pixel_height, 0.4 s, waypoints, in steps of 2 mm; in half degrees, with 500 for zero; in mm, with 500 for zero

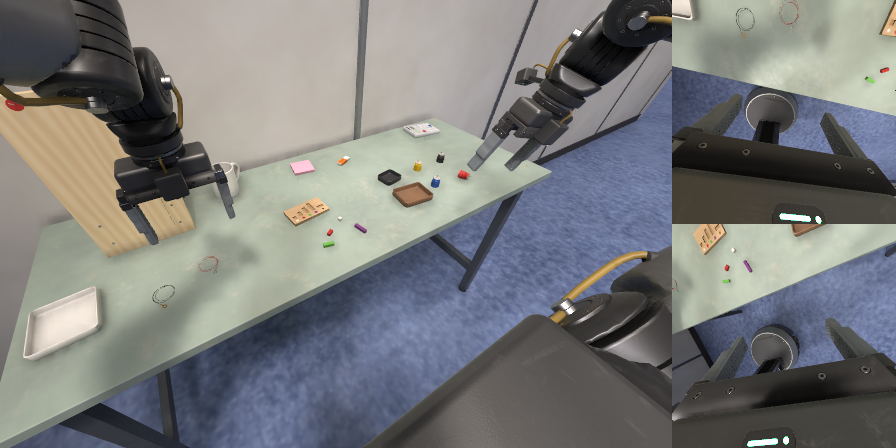R 313 279 477, -32 94 11, 88 25 41, 110. L -235 303 333, 0 100 0, 86 0 51, 110. Camera 1356, 0 68 73, 100 0 0

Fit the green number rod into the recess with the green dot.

R479173522504497523500 L192221526
